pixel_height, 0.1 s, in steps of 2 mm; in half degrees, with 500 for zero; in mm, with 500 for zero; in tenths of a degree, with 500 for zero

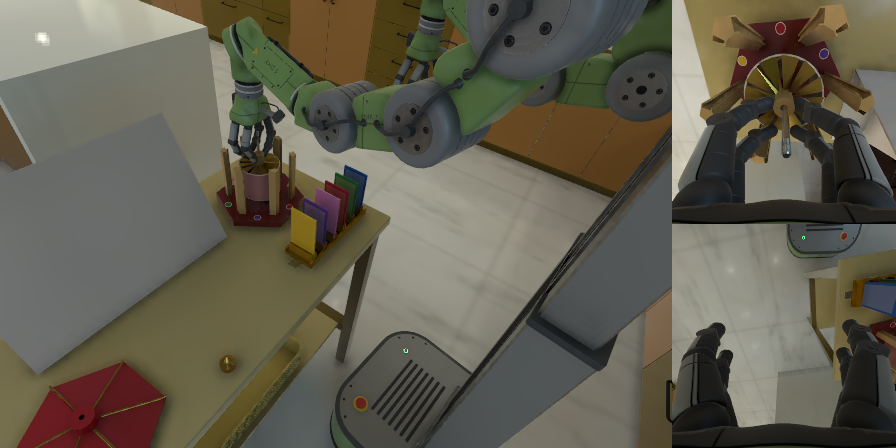R 247 416 943, 0 100 0, -67 0 -74, 126, tips 18 -74 147, 18 74 147, -18 74 147, -18 -74 147. L -149 530 781, 0 100 0, -54 0 -84, 19, tips 18 17 147, 18 -18 147, -18 -15 146, -18 15 146. Base. Camera 1480, 7 69 72, 100 -10 0

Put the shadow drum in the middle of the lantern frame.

R413092532 L253152474500500500485t500497499i500504499m500500500r500500500
